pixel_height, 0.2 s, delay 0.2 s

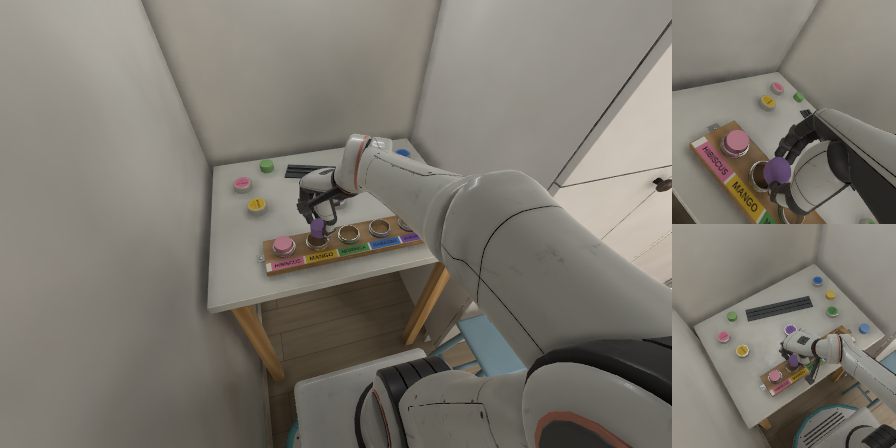R -40 532 478, -1 100 -1, -52 0 86, 39, tips 21 36 176, 34 97 178, 9 97 178, -14 60 80, -31 60 72. Camera 622, 0 74 67, 100 0 0

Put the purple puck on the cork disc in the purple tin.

R354217089500510498485t501506499i499495499m500498499r500500500l501500500
